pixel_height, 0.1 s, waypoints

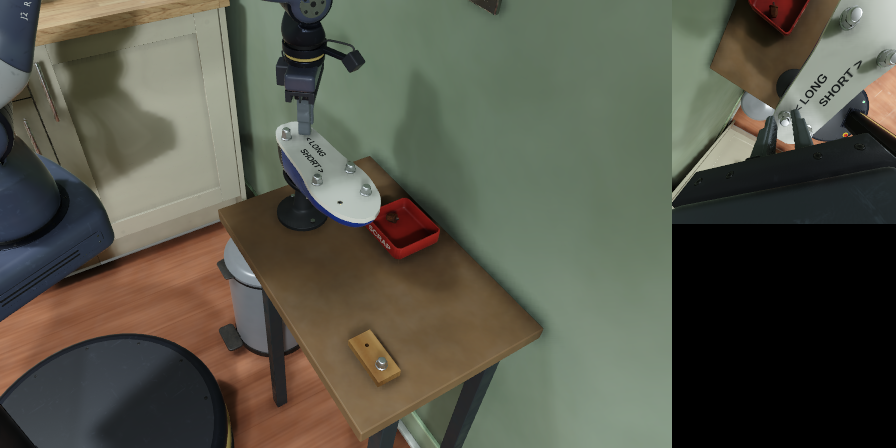R -36 560 810, 1 100 0, -12 0 -99, 23. Camera 752, 2 71 71, 100 -3 0

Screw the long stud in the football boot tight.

R306122192500501500477
